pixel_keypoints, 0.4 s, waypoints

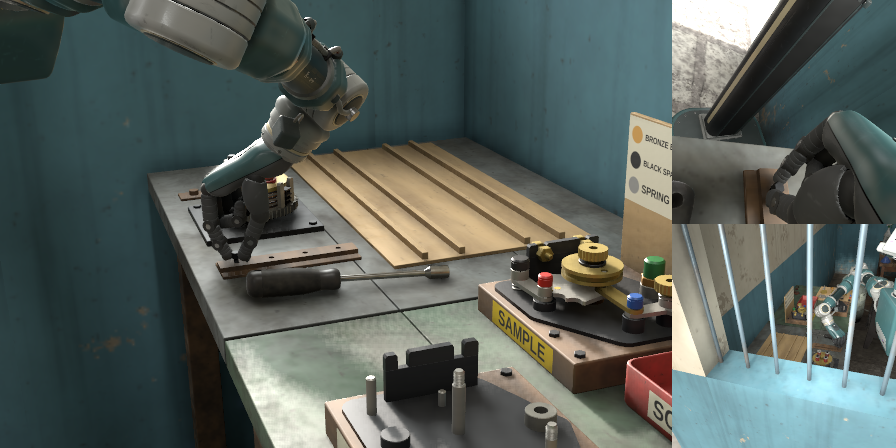R -117 30 1117, -1 94 34, -98 -8 20, 0, tips 15 38 124, 16 58 125, 7 44 66, -10 40 59, -21 40 53. Base. Camera 411, -3 -94 -33

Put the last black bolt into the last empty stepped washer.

R398339502409488502392486501t501511496i502489496m500500497r500501499l500501498 B500500500
